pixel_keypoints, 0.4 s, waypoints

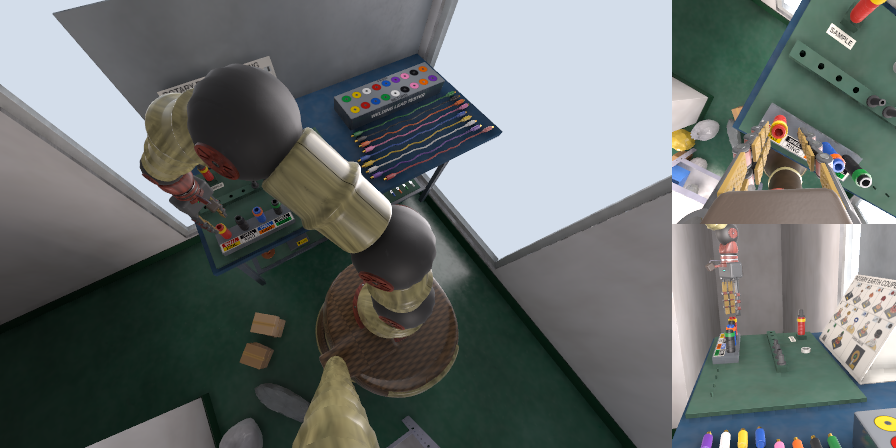R -384 -13 808, -1 41 91, 45 -81 37, 47. Camera 1736, 1 -42 -91

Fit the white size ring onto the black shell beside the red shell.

R379404594385446585400428579
